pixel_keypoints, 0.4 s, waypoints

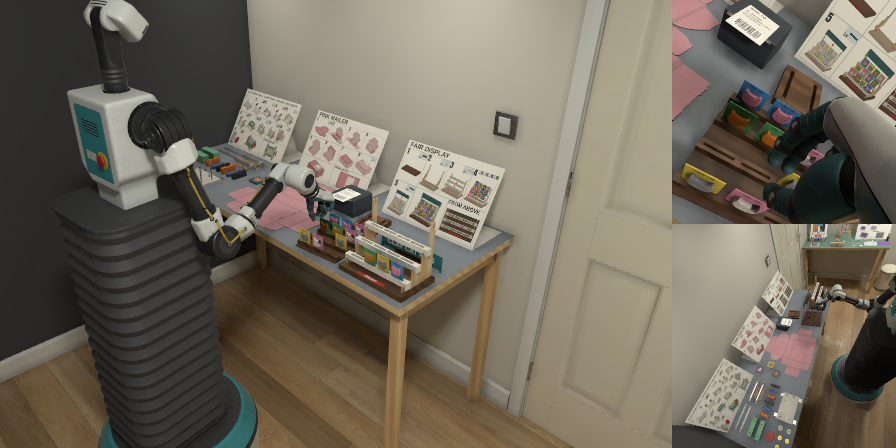R -64 -28 1880, -7 81 58, 65 -40 64, 14, tips 15 32 124, 24 61 125, 7 61 125, -10 40 66, -21 39 60. Base. Camera 1798, 0 -88 -47

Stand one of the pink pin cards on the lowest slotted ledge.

R483465513477513511485505514t500500500m500500500r500500500l500500500 B500500500
